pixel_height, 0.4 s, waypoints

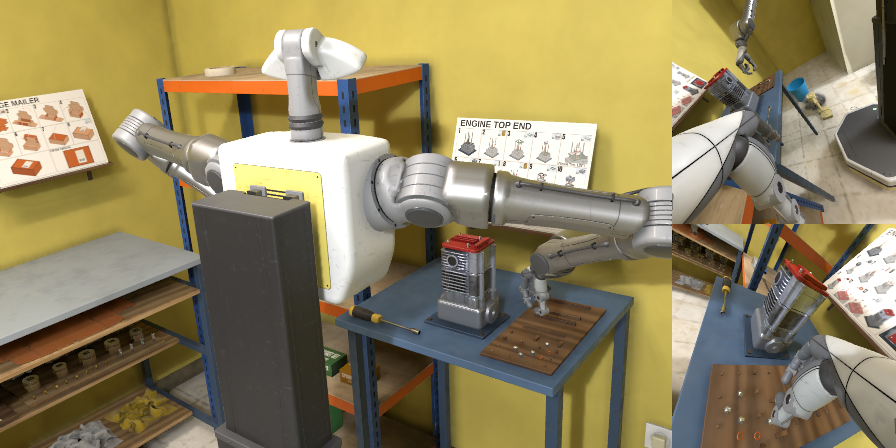R 419 707 1387, -4 100 2, -24 -3 97, 5, tips 17 35 123, 19 66 124, 7 47 80, -11 43 71. L -191 701 1604, 0 100 0, -93 0 36, 74, tips 9 10 133, 16 -112 134, 6 -47 81, -11 -43 72. Base. Camera 817, -2 31 95, 100 8 0

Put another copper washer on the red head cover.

R545345035500520499501t500500500i500500500m500500500r500500500 L286288117500500500501t500500500i500500500m500500500r500500500 B500500500
